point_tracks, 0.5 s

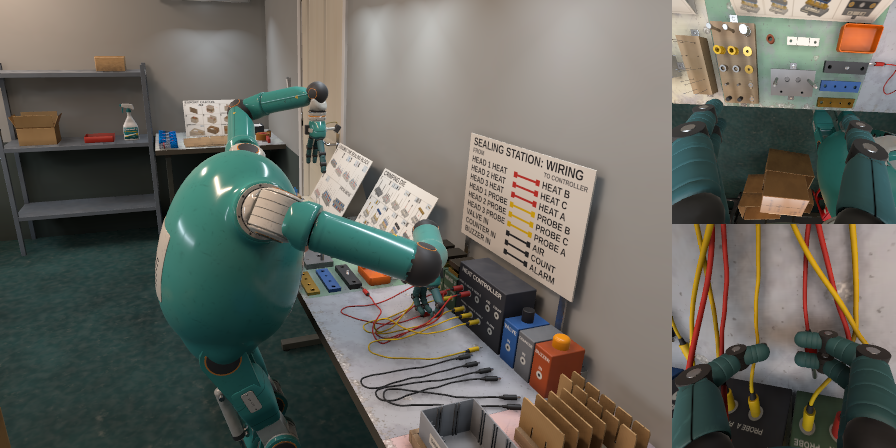R 258 254 1405, 6 99 14, -35 -11 93, 24, tips 0 -23 129, 12 18 131, -12 18 130. L -64 -204 1725, -1 94 34, 31 33 -89, 126, tips 0 75 145, 12 -74 147, -12 -74 147. Base. Camera 733, 1 -94 -34
0: (426.6, 272.6, 1.388)
1: (432.5, 317.1, 1.384)
2: (424.3, 312.7, 1.425)
3: (0.000, -0.023, 0.129)
4: (0.012, 0.018, 0.131)
5: (-0.012, 0.018, 0.130)
10: (316.3, 127.3, 1.684)
11: (322.5, 167.7, 1.660)
12: (310.6, 158.2, 1.790)
13: (0.000, 0.075, 0.145)
14: (0.012, -0.074, 0.147)
15: (-0.012, -0.074, 0.147)
base: (0.000, 0.000, 0.000)

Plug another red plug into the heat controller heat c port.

0: (421.9, 269.2, 1.410)
1: (427.4, 312.8, 1.409)
2: (419.4, 308.4, 1.449)
3: (0.000, -0.021, 0.128)
4: (0.012, 0.017, 0.130)
5: (-0.012, 0.019, 0.130)
10: (316.3, 127.3, 1.685)
11: (322.5, 167.8, 1.660)
12: (310.6, 158.3, 1.791)
